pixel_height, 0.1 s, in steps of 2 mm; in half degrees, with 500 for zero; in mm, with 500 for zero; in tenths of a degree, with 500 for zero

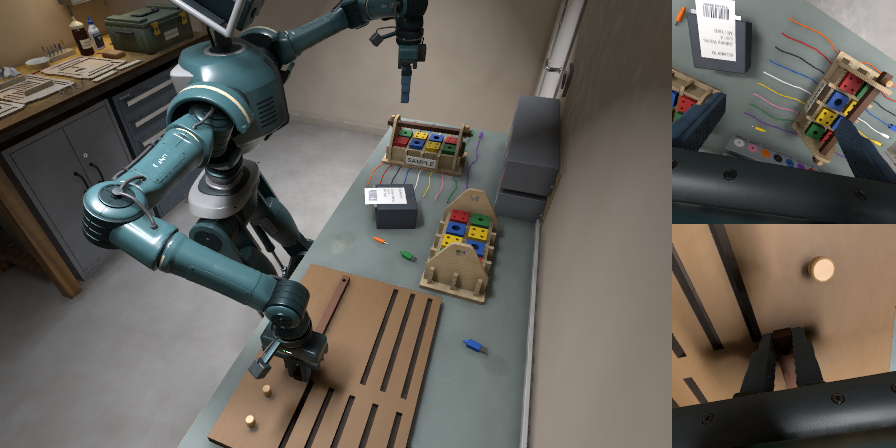R -95 725 414, 0 100 0, -93 0 37, 17. L 172 436 1071, 0 100 0, 13 0 99, 110. Base. Camera 1599, -2 65 76, 100 3 0

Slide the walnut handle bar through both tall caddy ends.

R300369441500500500483 L405090580500501499460 B500500500
